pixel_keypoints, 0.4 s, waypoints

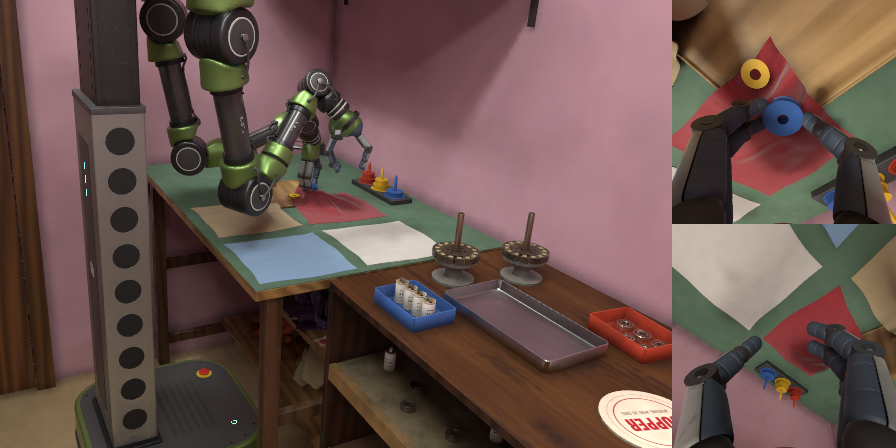R 37 -161 1770, 11 88 46, -98 2 19, 49, tips 0 -34 145, 12 33 146, -12 33 146. L -78 -122 2018, -5 92 38, 37 -34 87, 35, tips 0 27 145, 12 -25 146, -12 -26 147. Base. Camera 1445, 6 -94 -35

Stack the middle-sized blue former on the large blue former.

R508348500527410500499411500t500500500i500501500m500501500 L476381499476434496471440502t500487496i500510497m500511497 B500500500
